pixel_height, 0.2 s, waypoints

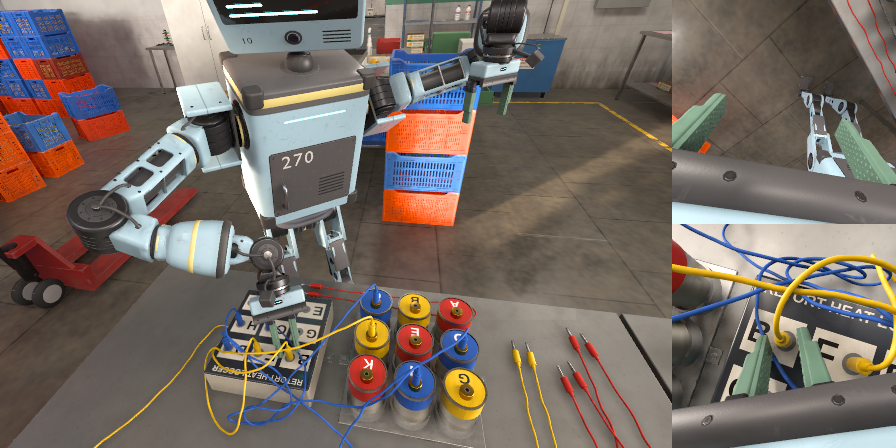R -129 615 414, 17 83 -53, -95 -1 -33, 26. L 363 270 833, 0 100 -1, -89 0 -45, 110. Base. Camera 710, -3 58 81, 100 4 0

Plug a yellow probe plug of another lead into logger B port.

R285340106500500500500 L484113439500500500500 B500500500
